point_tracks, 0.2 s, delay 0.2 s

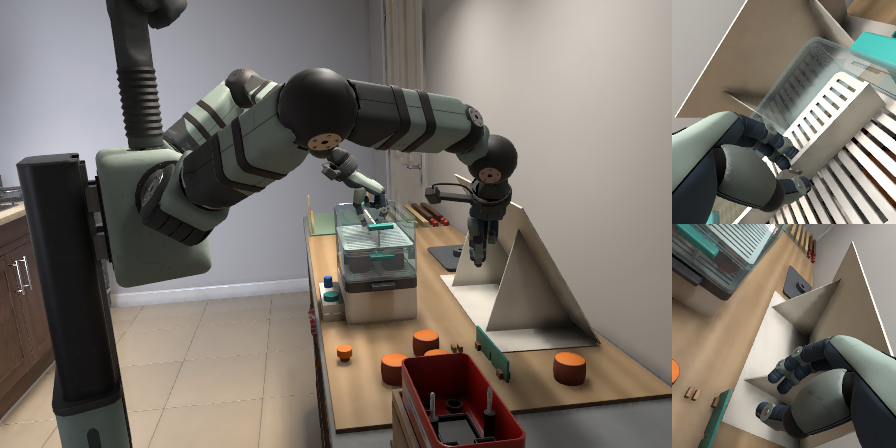R 241 56 862, 3 97 22, 25 -22 94, 19, tips 13 24 104, 20 55 105, 5 55 105, -8 33 55. L 76 -6 1110, 4 97 26, -99 7 -11, 16, tips 12 -26 104, 20 -54 105, 5 -54 105, -8 -34 53. Base. Camera 462, -6 -97 -23
0: (479.4, 186.3, 0.835)
1: (477.3, 259.6, 0.844)
2: (477.1, 253.1, 0.880)
3: (0.013, 0.024, 0.104)
4: (0.020, 0.055, 0.105)
5: (0.005, 0.055, 0.105)
6: (-0.008, 0.033, 0.055)
10: (368.6, 165.4, 1.079)
11: (361.8, 220.6, 1.108)
12: (377.8, 219.5, 1.112)
13: (0.012, -0.026, 0.104)
14: (0.020, -0.054, 0.105)
15: (0.005, -0.054, 0.105)
16: (-0.008, -0.034, 0.053)
base: (0.000, 0.000, 0.000)

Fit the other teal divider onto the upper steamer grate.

0: (484.4, 203.8, 0.828)
1: (479.0, 277.1, 0.840)
2: (485.4, 270.4, 0.872)
5: (0.005, 0.054, 0.105)
6: (-0.008, 0.034, 0.054)
10: (355.3, 139.7, 1.107)
11: (349.2, 194.1, 1.136)
12: (364.8, 193.1, 1.139)
13: (0.012, -0.025, 0.104)
14: (0.020, -0.053, 0.105)
16: (-0.008, -0.033, 0.055)
